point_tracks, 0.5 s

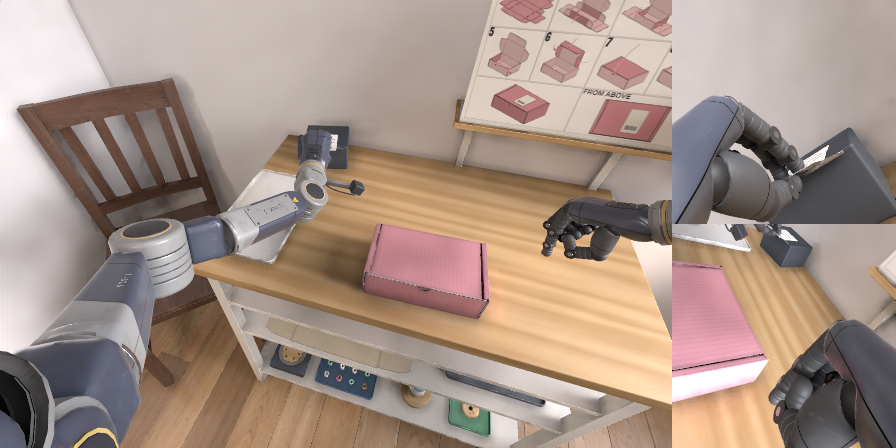R 357 45 543, -26 64 72, -50 -73 47, 0, tips 21 44 80, 17 48 124, 6 43 75, -10 41 66, -22 39 60. L -30 -197 844, 5 -19 98, -3 98 19, 0, tips 15 -39 124, 24 -51 126, 6 -52 124, -10 -40 61, -21 -40 55. Base. Head 12 46. Camera 1337, 0 -69 -72
0: (612.7, 200.0, 0.457)
1: (554.4, 254.5, 0.539)
2: (544.7, 245.3, 0.548)
3: (0.021, 0.044, 0.080)
4: (0.017, 0.048, 0.124)
5: (0.006, 0.043, 0.075)
6: (-0.010, 0.041, 0.066)
7: (-0.022, 0.039, 0.060)
10: (319.1, 145.2, 0.726)
11: (323.5, 151.0, 0.846)
12: (323.7, 143.1, 0.842)
13: (0.015, -0.039, 0.124)
14: (0.024, -0.051, 0.126)
15: (0.006, -0.052, 0.124)
16: (-0.010, -0.040, 0.061)
17: (-0.021, -0.040, 0.055)
base: (0.000, 0.000, 0.000)
head: (0.208, 0.803)

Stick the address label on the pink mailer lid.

0: (612.5, 199.9, 0.457)
1: (554.3, 254.5, 0.539)
2: (544.6, 245.3, 0.548)
3: (0.022, 0.044, 0.079)
7: (-0.022, 0.039, 0.061)
10: (319.0, 143.7, 0.724)
11: (323.4, 149.9, 0.843)
12: (323.6, 141.9, 0.839)
13: (0.016, -0.048, 0.121)
14: (0.022, -0.045, 0.123)
15: (0.006, -0.048, 0.122)
16: (-0.010, -0.041, 0.056)
17: (-0.021, -0.041, 0.052)
